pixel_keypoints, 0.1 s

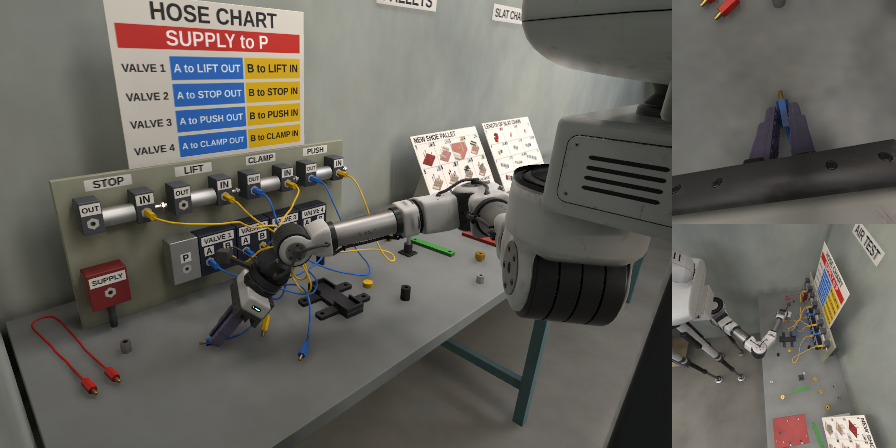R -221 209 794, -64 77 10, -28 -35 89, 12. Base. Camera 504, 2 -93 -36

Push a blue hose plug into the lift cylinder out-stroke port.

R421593500382669507381660493 B500500500
